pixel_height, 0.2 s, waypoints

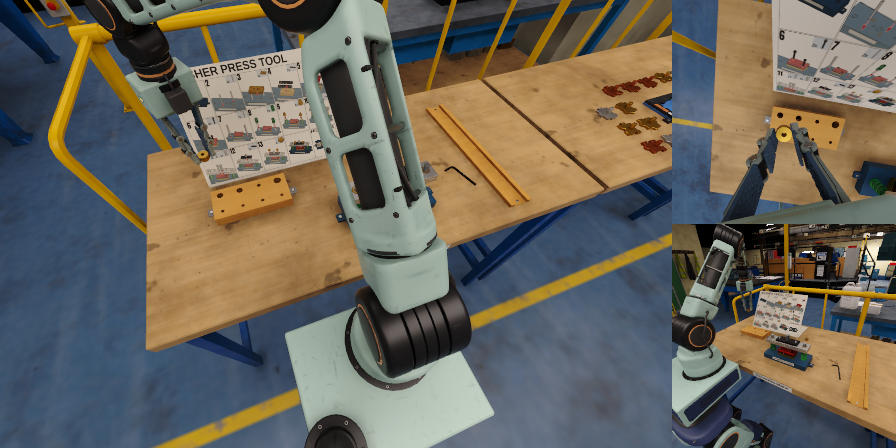R -313 440 477, -1 100 1, 71 0 71, 25. Base. Camera 626, 0 85 53, 100 0 0

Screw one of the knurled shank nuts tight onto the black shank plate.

R238153185500435499491 B500501500
